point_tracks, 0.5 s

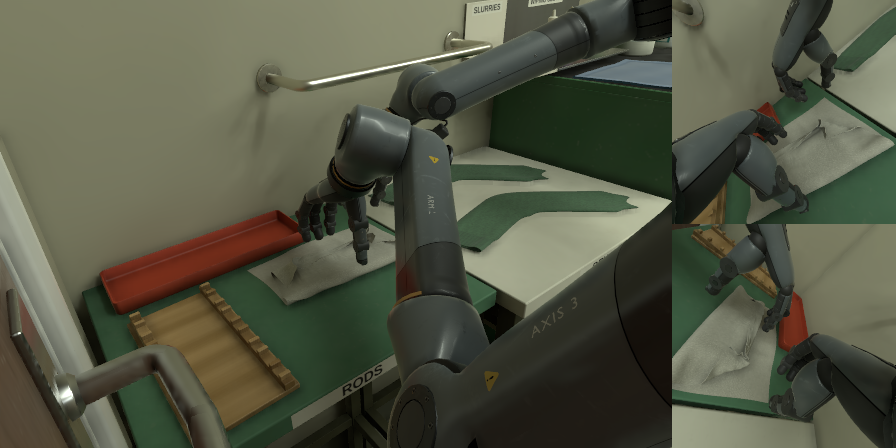R 47 -42 847, 1 82 58, -97 15 -20, 32, tips 17 23 124, 26 71 125, 6 71 125, -15 71 121. L 9 27 728, 7 88 47, 56 36 -75, 86, tips 17 5 124, 28 -98 125, 6 -98 125, -17 -98 121. Camera 425, -7 -88 -48
0: (362.7, 139.8, 0.778)
1: (374.3, 198.2, 0.852)
2: (347.2, 202.3, 0.842)
3: (0.017, 0.023, 0.124)
4: (0.026, 0.071, 0.125)
5: (0.006, 0.071, 0.125)
6: (-0.015, 0.071, 0.121)
10: (335.8, 169.0, 0.671)
11: (361.2, 254.1, 0.688)
12: (322.6, 228.0, 0.767)
13: (0.017, 0.005, 0.124)
14: (0.028, -0.098, 0.125)
15: (0.006, -0.098, 0.125)
16: (-0.017, -0.098, 0.121)

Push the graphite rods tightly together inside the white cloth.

0: (362.7, 139.8, 0.778)
1: (374.3, 198.2, 0.852)
2: (347.1, 202.3, 0.842)
3: (0.017, 0.022, 0.124)
4: (0.025, 0.071, 0.125)
6: (-0.014, 0.071, 0.121)
10: (337.4, 185.9, 0.682)
11: (361.1, 269.8, 0.698)
12: (325.1, 241.7, 0.779)
